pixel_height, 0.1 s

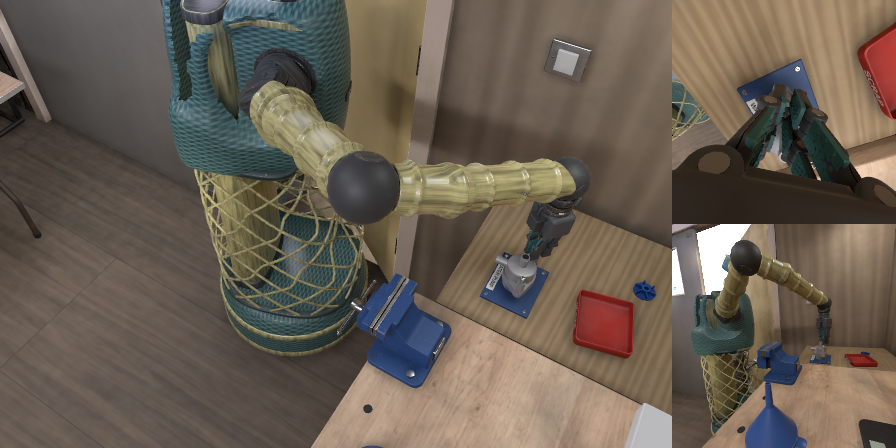R 459 1097 839, 1 100 1, 30 0 -95, 8. Base. Camera 1199, 0 77 64, 100 0 0

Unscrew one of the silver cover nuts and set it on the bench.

R538247104500501500511 B500500500
